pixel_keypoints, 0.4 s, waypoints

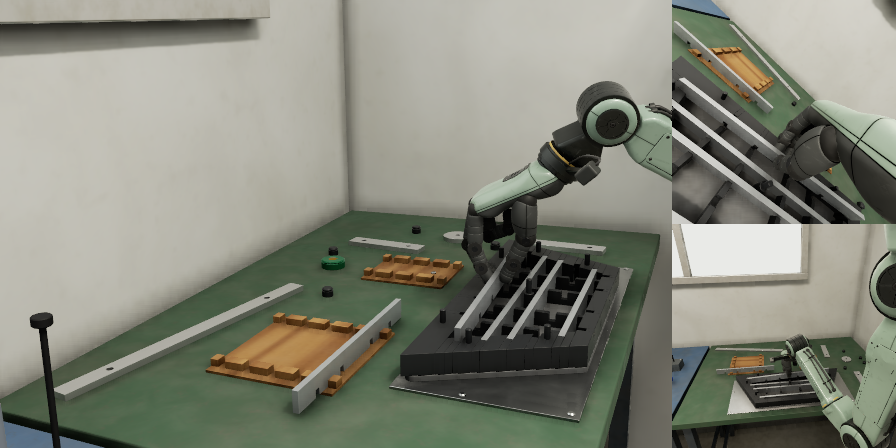R 230 66 1105, 0 95 32, -93 -11 34, 3, tips 20 45 149, 30 68 150, 8 66 150, -14 52 67. Base. Camera 417, -4 -97 -25

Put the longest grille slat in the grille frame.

R671453501668575501655571500t501518494i499492497m500490495r500500500 B500500500
